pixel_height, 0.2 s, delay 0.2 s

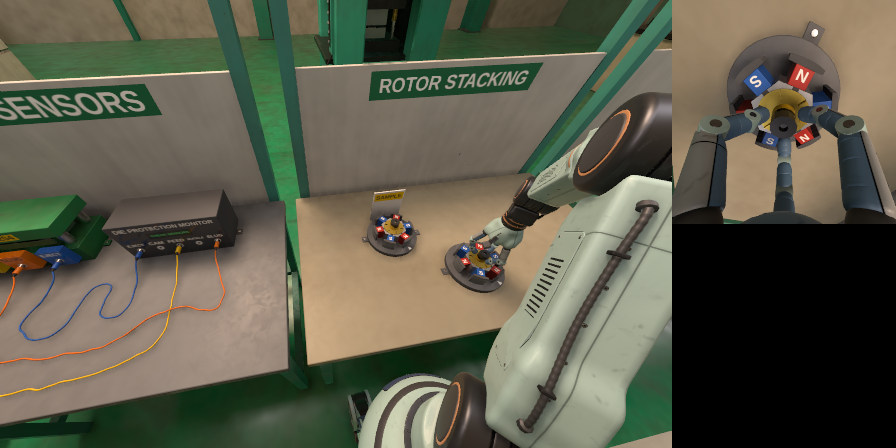R 482 611 400, 0 100 0, -5 0 100, 38, tips 0 -27 146, 24 13 146, -23 14 147. Base. Camera 700, 0 76 65, 100 0 0

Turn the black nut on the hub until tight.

R484252089500395500501t500501500i500500500m500500500 B500500500
